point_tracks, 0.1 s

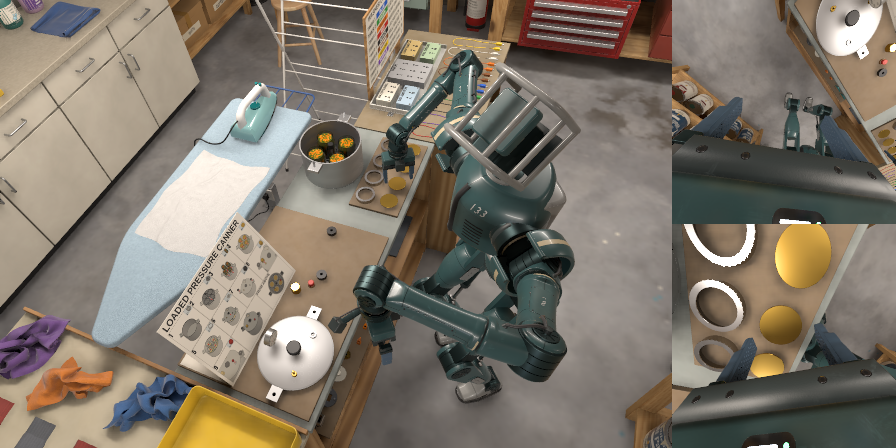R 228 -170 1794, 11 60 79, 99 -17 -1, 82. L 91 236 1052, 11 59 80, -23 -77 60, 110. Base. Camera 1409, -11 -60 -79
0: (397.0, 153.1, 1.700)
1: (383.7, 178.9, 1.795)
2: (411.1, 174.2, 1.794)
10: (374.9, 307.4, 0.956)
11: (369.3, 306.7, 1.091)
12: (386.3, 361.3, 1.012)
base: (0.000, 0.000, 0.000)

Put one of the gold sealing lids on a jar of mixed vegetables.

0: (396.5, 154.6, 1.707)
1: (383.2, 180.1, 1.802)
2: (410.5, 175.5, 1.801)
10: (374.8, 307.4, 0.956)
11: (369.3, 306.7, 1.091)
12: (386.2, 361.3, 1.013)
